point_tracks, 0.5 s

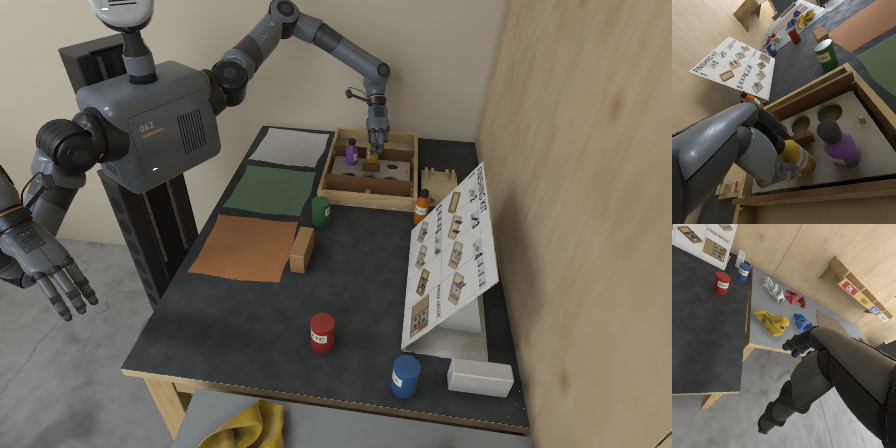R -490 116 807, -1 77 64, 78 40 -47, 96, tips 17 -13 122, 29 106 123, 6 107 125, -18 107 121. L 127 -261 1496, -1 79 61, -17 -60 78, 31, tips 17 -21 123, 26 -70 125, 6 -68 125, -14 -43 56. Base. Camera 1679, 1 -77 -64
0: (40.9, 237.2, 0.731)
1: (52.9, 271.8, 0.835)
2: (84.5, 301.5, 0.780)
3: (0.017, -0.013, 0.122)
4: (0.029, 0.106, 0.123)
5: (0.006, 0.107, 0.125)
6: (-0.018, 0.107, 0.121)
10: (374.9, 112.8, 1.423)
11: (370.7, 142.8, 1.516)
12: (374.3, 149.8, 1.476)
13: (0.017, -0.021, 0.123)
14: (0.026, -0.070, 0.125)
15: (0.006, -0.068, 0.125)
16: (-0.014, -0.043, 0.056)
base: (0.000, 0.000, 0.000)

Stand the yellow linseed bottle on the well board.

0: (40.8, 237.4, 0.731)
1: (52.8, 272.0, 0.835)
2: (84.4, 301.7, 0.780)
10: (374.8, 116.2, 1.430)
11: (371.1, 146.8, 1.518)
12: (373.6, 151.9, 1.489)
13: (0.019, -0.040, 0.119)
14: (0.025, -0.060, 0.122)
15: (0.006, -0.059, 0.122)
16: (-0.013, -0.043, 0.056)
